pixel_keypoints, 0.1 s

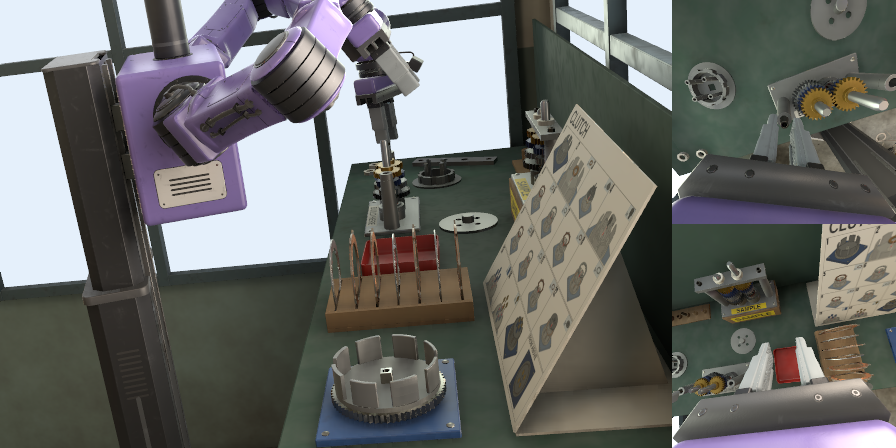R 112 -220 1344, 64 75 19, -9 32 -94, 34. L 102 -177 1736, 20 95 25, -57 32 -76, 20. Base. Camera 1341, -13 -94 -30

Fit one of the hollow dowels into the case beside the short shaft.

R522197500571284500570292500 L543278496544370500554362500 B500500500
